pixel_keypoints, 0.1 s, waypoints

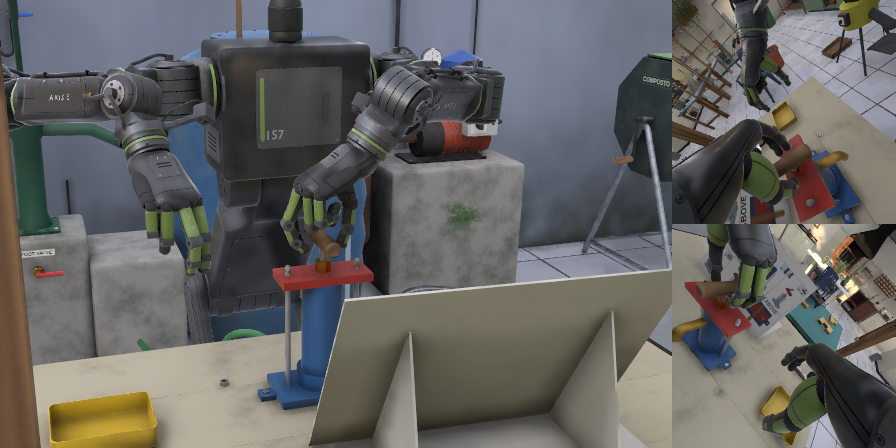R -208 41 1172, -3 95 30, 59 25 -76, 78, tips 15 1 125, 23 94 125, 6 93 125, -10 40 66, -21 39 60. L -19 23 1199, -1 95 31, 95 -9 31, 40, tips 15 -19 124, 23 -74 125, 6 -74 125, -10 -40 66, -22 -39 60. Base. Camera 612, 1 -95 -30

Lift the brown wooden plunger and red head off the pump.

R342414500327528501362561498t500500500i500499500m500499501r500500500l500500500 L486396500508520501463527499t500500500i500500500m500500500r500500499l500500500 B500499500
